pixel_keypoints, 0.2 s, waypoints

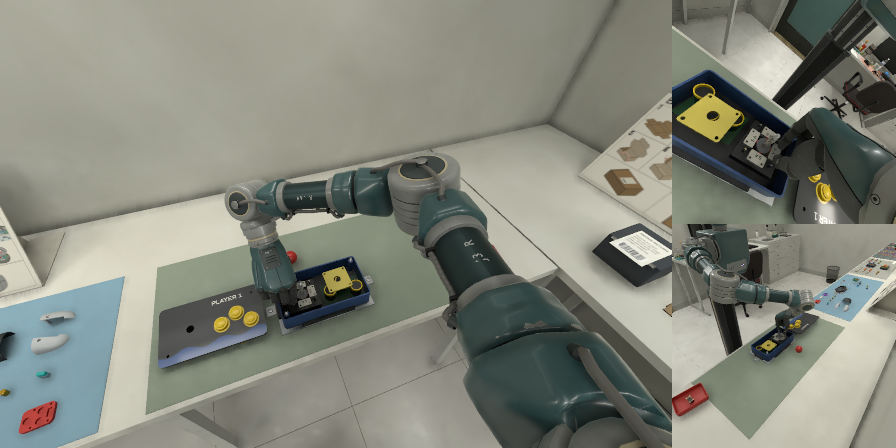R -101 152 629, 4 68 73, 38 66 -65, 2, tips 15 35 125, 16 59 126, 7 44 68, -10 41 61, -21 40 55. Base. Head -20 46. Camera 607, 0 -70 -72

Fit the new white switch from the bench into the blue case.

R443554501451598497454606504t500498499i499501499m500499504r500500502l500500502 B500500500
